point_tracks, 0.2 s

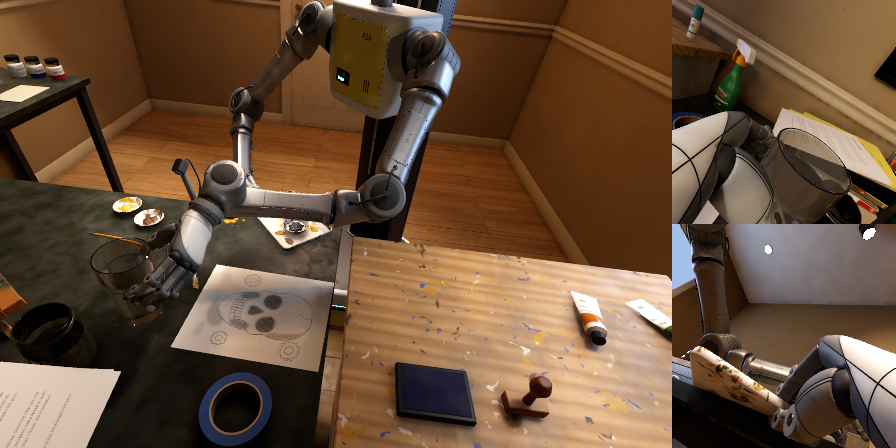R -224 -58 1000, 57 71 -42, 22 -62 -75, 0, tips 17 42 134, 23 57 135, 7 58 136, -11 65 131. L -341 87 583, -83 55 -10, -47 -59 66, 70, tips 12 -8 134, 25 -95 135, 6 -94 135, -12 -90 132. Camera 609, 8 -77 -63
0: (238.4, 175.6, 1.050)
1: (257.2, 205.0, 1.008)
2: (257.5, 200.4, 0.993)
3: (0.017, 0.042, 0.134)
4: (0.023, 0.057, 0.135)
5: (0.007, 0.058, 0.136)
6: (-0.011, 0.065, 0.131)
10: (194.4, 235.4, 0.595)
11: (130.2, 257.5, 0.613)
12: (134.7, 294.2, 0.554)
13: (0.012, -0.008, 0.134)
14: (0.025, -0.095, 0.135)
15: (0.006, -0.094, 0.135)
16: (-0.012, -0.090, 0.132)

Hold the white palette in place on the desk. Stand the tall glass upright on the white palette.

0: (238.4, 175.7, 1.050)
1: (257.1, 205.2, 1.008)
2: (257.5, 200.6, 0.993)
3: (0.020, 0.069, 0.122)
4: (0.022, 0.041, 0.128)
5: (0.005, 0.048, 0.131)
6: (-0.011, 0.062, 0.130)
10: (195.3, 233.8, 0.596)
11: (131.6, 258.4, 0.609)
12: (135.2, 289.0, 0.560)
13: (0.012, -0.040, 0.130)
14: (0.024, -0.079, 0.135)
15: (0.006, -0.084, 0.134)
16: (-0.011, -0.087, 0.131)
